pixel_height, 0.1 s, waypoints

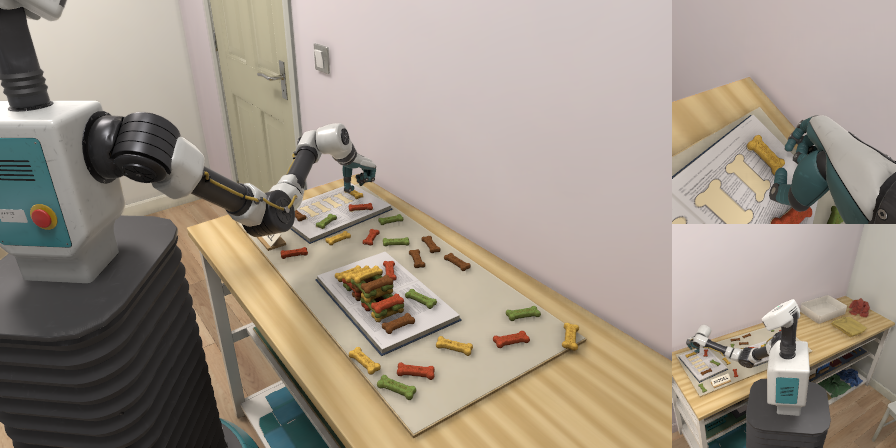R 30 686 1360, 1 100 0, 67 0 74, 14, tips 17 26 106, 17 68 108, 6 43 74, -10 41 63, -22 39 57. Base. Camera 734, -2 51 86, 100 5 0

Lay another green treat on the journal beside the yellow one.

R359190052500470500499t500500500i500500500m500501499r500500501l501500502 B500500500
